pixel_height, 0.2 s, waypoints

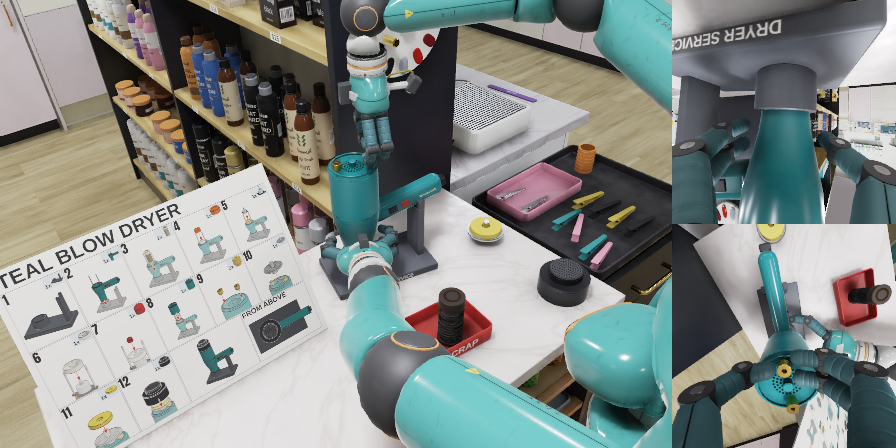R 19 487 827, -1 100 0, 24 0 -97, 14, tips 0 -16 129, 12 14 130, -12 16 131. L -10 651 814, -9 34 94, -100 -1 -9, 74, tips 0 46 145, 12 -45 147, -12 -45 147. Base. Camera 735, -5 60 80, 100 8 0

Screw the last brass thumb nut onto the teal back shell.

R369154248501440500501t500500500i500500500m500500500 L357238085500500500501t500500500i500500500m500500500 B500500500
